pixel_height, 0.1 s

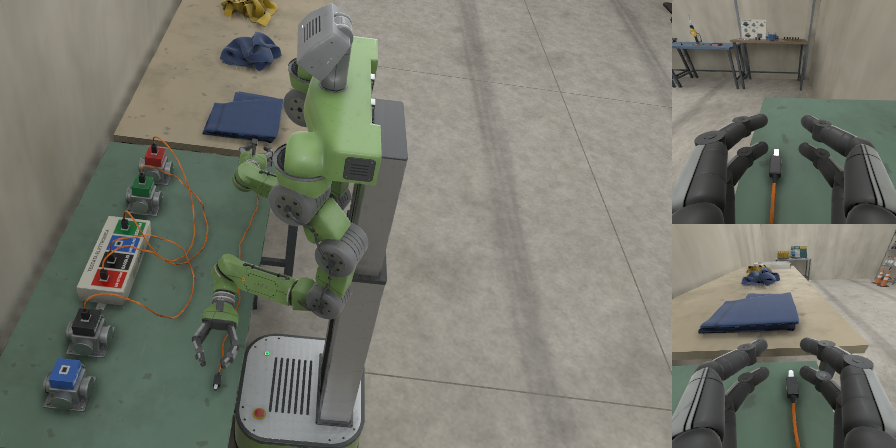R -107 1417 1864, 7 32 95, 100 -1 -7, 36, tips 18 -26 147, 18 26 146, -18 26 146, -18 -26 147. L -142 1416 980, -4 31 -95, -100 0 4, 36, tips 18 26 146, 18 -26 147, -18 -26 147, -18 26 147. Base. Camera 1502, 8 68 73, 99 -12 0

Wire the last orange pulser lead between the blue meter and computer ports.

R259152087500500501501t500500500i500500500m500500500r500499500 L215359088500500501501t500500500i500500500m500500500r500500500 B490500500
